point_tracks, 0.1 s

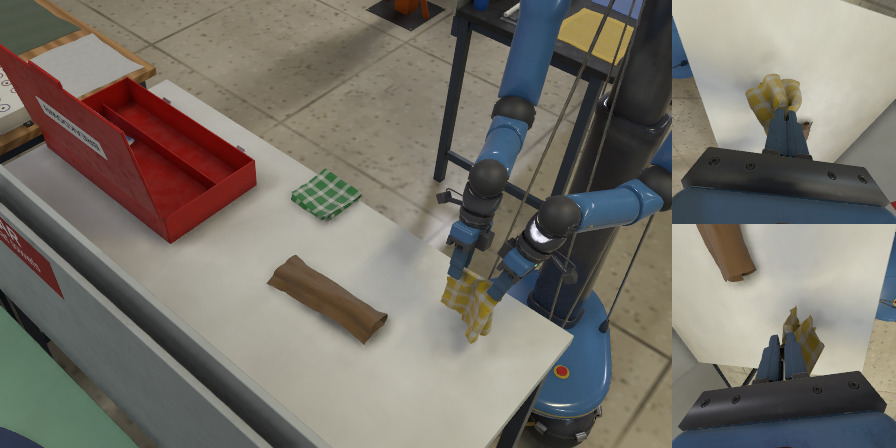R 257 98 1498, -18 84 51, 63 -30 72, 10. L 329 138 1450, -38 69 62, -63 30 -71, 4. Base. Camera 1305, 3 -69 -72
0: (472.6, 221.4, 1.437)
1: (452.9, 271.8, 1.487)
2: (460.0, 266.9, 1.508)
10: (527.9, 251.6, 1.375)
11: (493.2, 292.7, 1.441)
12: (498.8, 288.3, 1.458)
base: (0.000, 0.000, 0.000)

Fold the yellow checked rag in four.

0: (472.9, 221.1, 1.436)
1: (453.4, 271.0, 1.488)
2: (459.6, 266.9, 1.506)
10: (527.6, 251.8, 1.374)
11: (492.8, 292.8, 1.440)
12: (498.5, 288.5, 1.457)
